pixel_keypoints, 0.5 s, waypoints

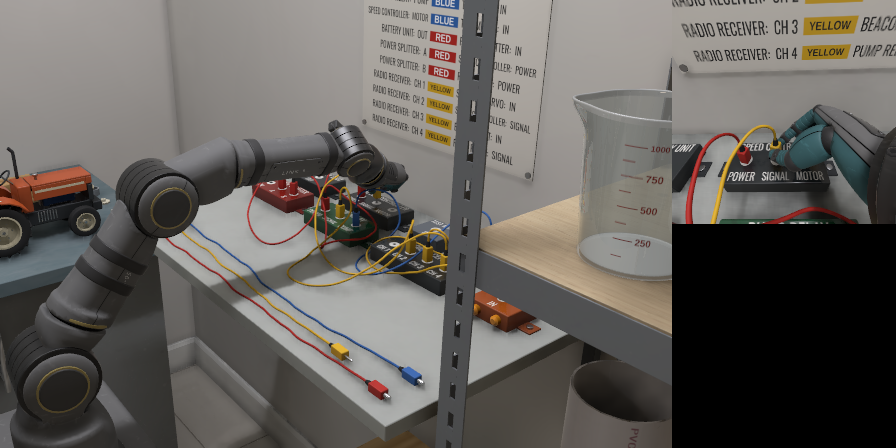R 77 -62 1324, -22 38 90, 96 -10 28, 1, tips 14 30 104, 14 48 105, 5 37 53. Base. Camera 511, 0 -92 -39

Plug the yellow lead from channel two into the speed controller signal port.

R559417506535461506544461505t502524489i505475487m500500500 B500500500
